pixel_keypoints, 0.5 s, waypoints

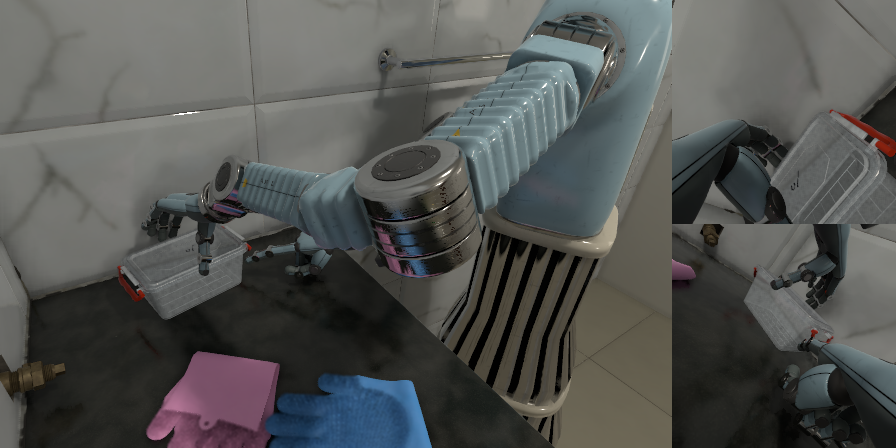R -59 113 808, -7 85 53, -98 -17 14, 0, tips 35 119 86, 29 204 87, 6 62 69, -9 58 64, -22 58 57. L -271 44 729, -26 91 34, 69 42 -59, 108, tips 16 -19 126, 27 -158 127, 7 -158 132, -12 -164 120, -28 -156 103. Camera 509, 3 -86 -51

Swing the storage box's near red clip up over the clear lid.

R469495502472573502463570502t500500500i500498505m500500500r500500500l500499501 L358442500366561500333513500t500497501i500504502m500505501r500500500
